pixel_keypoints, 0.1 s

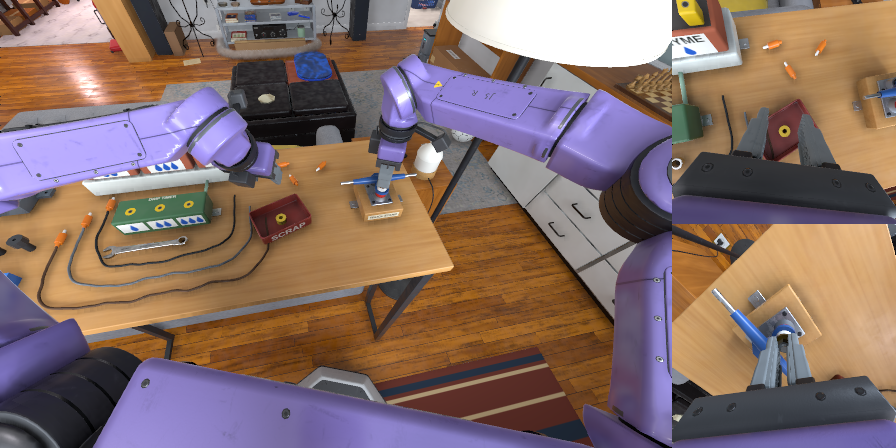R 113 -105 582, -2 57 82, -25 79 -56, 13. L -146 -103 523, 7 9 99, 98 15 -9, 40. Base. Head 10 54. Camera 514, 2 -57 -82

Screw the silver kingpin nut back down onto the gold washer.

R558366501548422508546443493 L404394500 B500500500
